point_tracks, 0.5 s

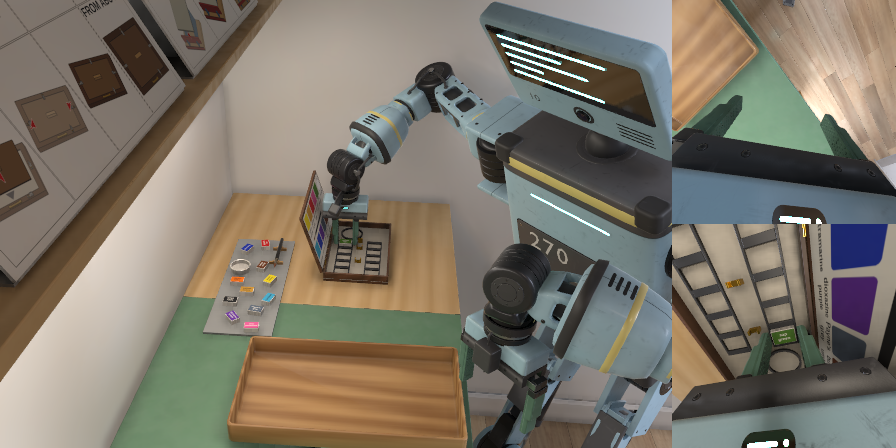R 25 38 1732, 0 85 53, -100 -5 8, 37. L 229 248 964, -1 86 51, 56 43 -71, 110. Base. Camera 949, 1 -86 -51
0: (344.7, 197.3, 1.669)
1: (355.6, 238.3, 1.730)
2: (333.6, 237.2, 1.735)
10: (506.3, 330.7, 0.902)
11: (529.5, 424.8, 0.918)
12: (463.4, 369.3, 1.010)
base: (0.000, 0.000, 0.000)

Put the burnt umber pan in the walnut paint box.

0: (341.7, 172.2, 1.621)
1: (352.6, 216.4, 1.678)
2: (330.8, 213.2, 1.691)
10: (506.3, 330.7, 0.902)
11: (529.5, 424.8, 0.918)
12: (463.3, 369.3, 1.010)
base: (0.000, 0.000, -0.001)
